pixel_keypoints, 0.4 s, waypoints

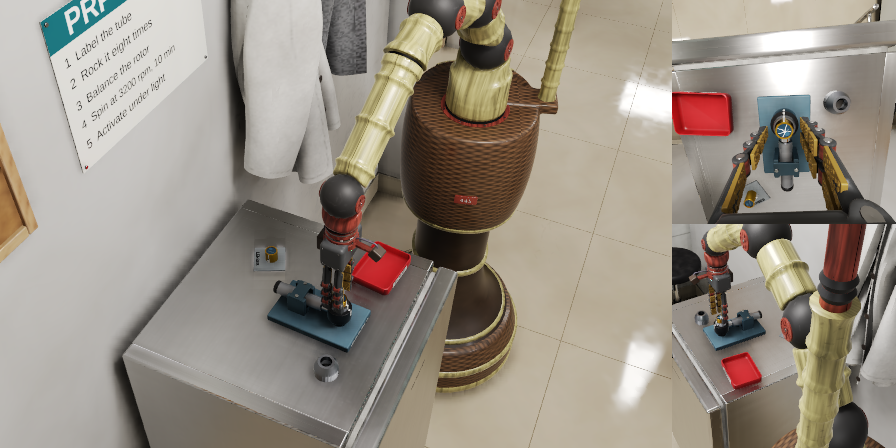R 9 145 1595, -1 71 71, -45 63 -63, 52. Base. Camera 1336, 2 -71 -70

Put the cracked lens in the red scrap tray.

R504546502511585502496620502
